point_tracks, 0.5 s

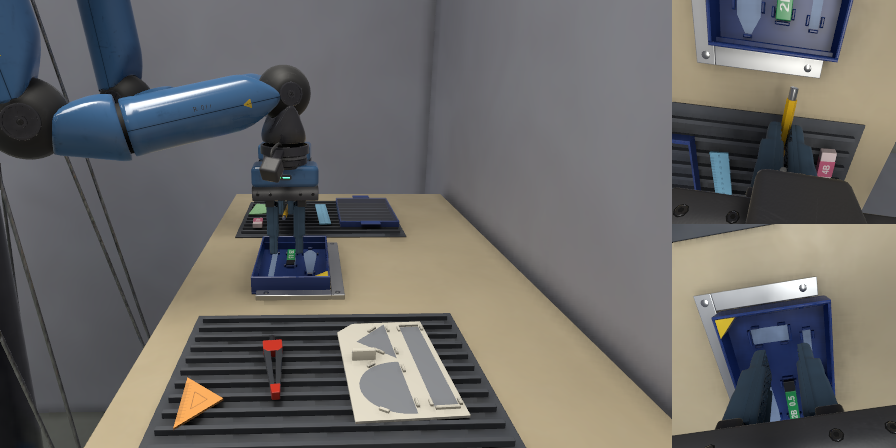R -75 30 790, -1 96 29, -100 1 -8, 27. L -96 -33 1002, -1 96 29, -100 -1 1, 7. Base. Camera 317, 1 -96 -29
0: (284.2, 164.7, 0.755)
1: (301.0, 242.4, 0.792)
2: (270.2, 242.8, 0.788)
10: (284.1, 143.6, 0.967)
11: (278.4, 205.7, 1.002)
12: (292.6, 205.8, 1.002)
base: (0.000, 0.000, 0.000)

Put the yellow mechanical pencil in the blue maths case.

0: (276.9, 181.2, 0.646)
1: (299.3, 270.5, 0.683)
2: (258.9, 271.9, 0.677)
10: (274.4, 153.8, 0.854)
11: (270.3, 223.6, 0.888)
12: (282.1, 223.6, 0.889)
